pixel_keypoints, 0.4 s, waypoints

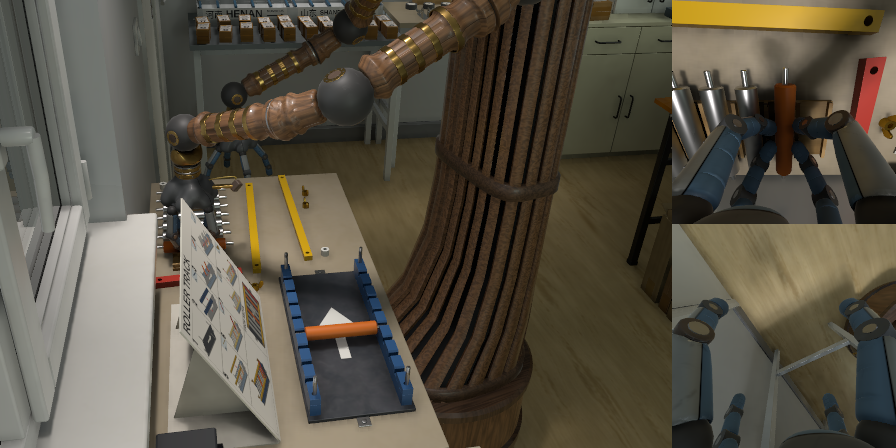R -322 -155 2374, -3 86 51, 44 47 -76, 195, tips 0 -110 179, 109 0 179, 0 109 179, -109 0 179. L -343 40 1737, -3 86 51, 82 32 -47, 35, tips 0 29 178, 25 -2 177, 2 -25 178, -26 2 178. Base. Camera 1753, 3 -86 -51

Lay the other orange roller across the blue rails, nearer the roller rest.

R400379500391408500413450500i500500500m500500500r500500500 L363450485373521488360513484t500491496i489507494m494515492r514492493 B500500500
